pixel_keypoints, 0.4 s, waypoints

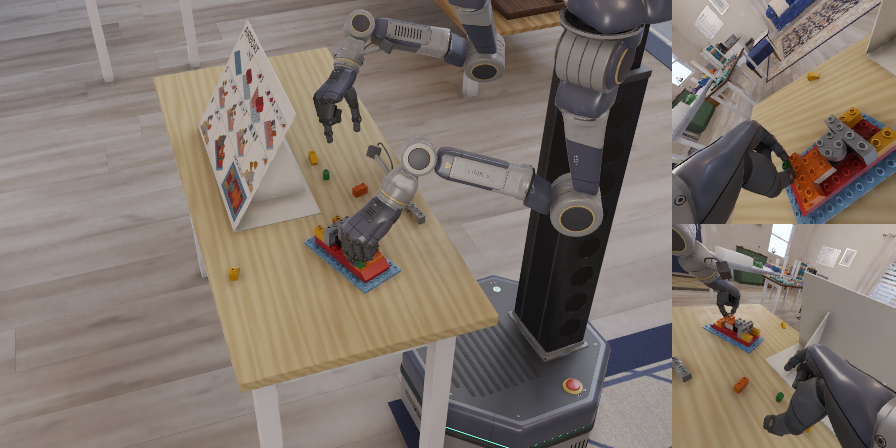R 16 -205 1758, 16 93 33, -68 35 -64, 49, tips 15 3 124, 15 90 125, 6 44 75, -10 40 66, -21 39 60. L 47 67 1536, 0 77 64, 84 -35 43, 3, tips 16 -34 124, 16 -58 124, 7 -45 63, -10 -43 56, -22 -42 51. Base. Camera 1111, -2 -75 -66

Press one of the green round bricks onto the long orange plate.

R493307494504378501488389511t500512500i500487500m500500500r500500500l500500501 L525480500527549500520554501t500501500i500499500r500501500l500500500 B500500500
